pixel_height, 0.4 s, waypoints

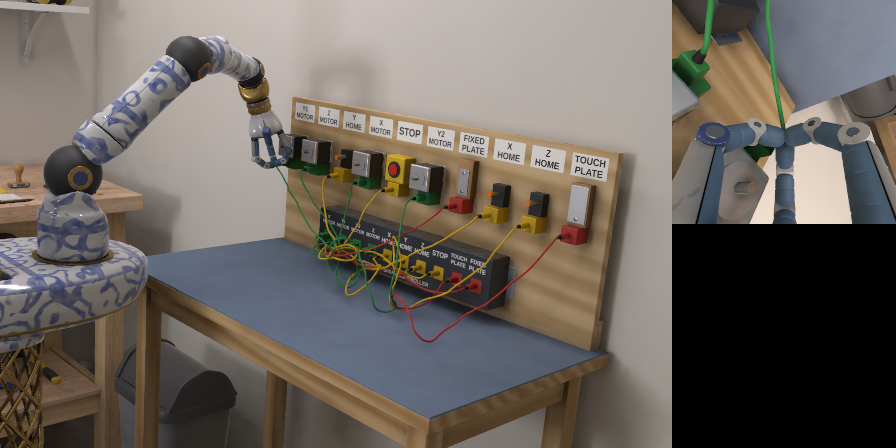R -129 364 2180, 30 94 16, -89 22 39, 1, tips 0 -8 132, 8 4 132, -7 5 132. Base. Camera 582, 2 23 97, 100 -7 0

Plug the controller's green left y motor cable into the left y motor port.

R280165218501496499525t500523478i472484466m528483465 B500500500
